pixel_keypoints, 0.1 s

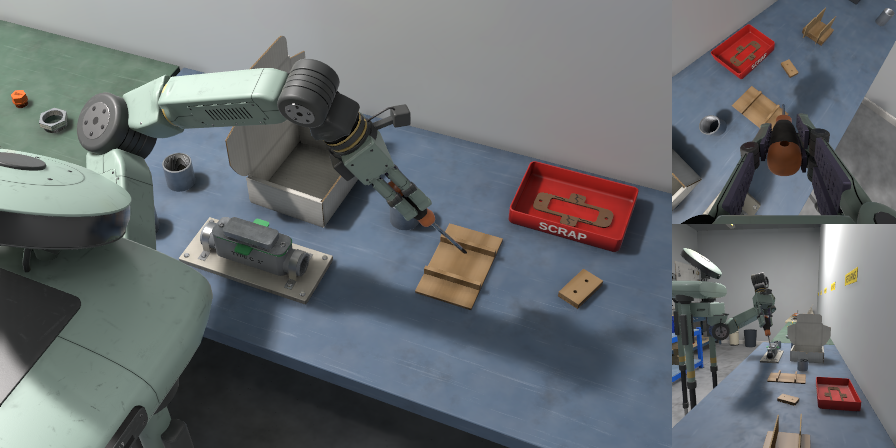R 109 -42 1410, 59 54 60, 21 62 -76, 31. Base. Camera 1249, -5 -69 -72

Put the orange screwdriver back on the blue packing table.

R555439497598479496605491513 B500500500
